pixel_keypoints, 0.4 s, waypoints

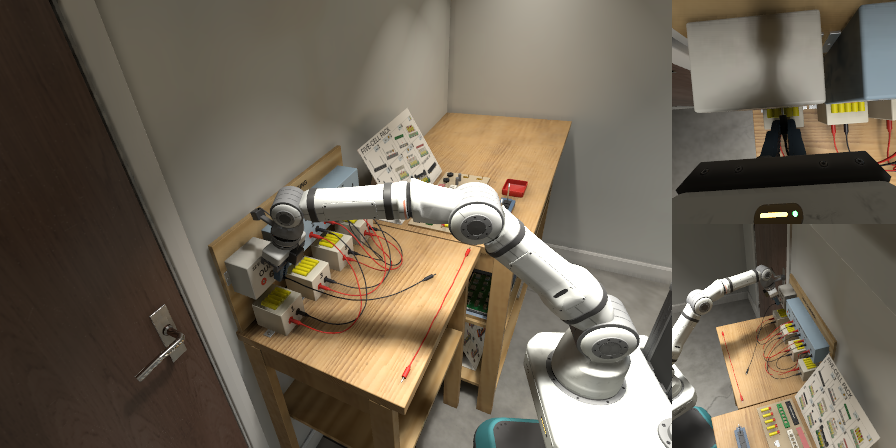R -137 123 1020, -18 71 68, 50 -53 68, 10. Base. Camera 821, -12 -83 -55

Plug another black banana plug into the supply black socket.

R444521509437573512442566505 B500500500
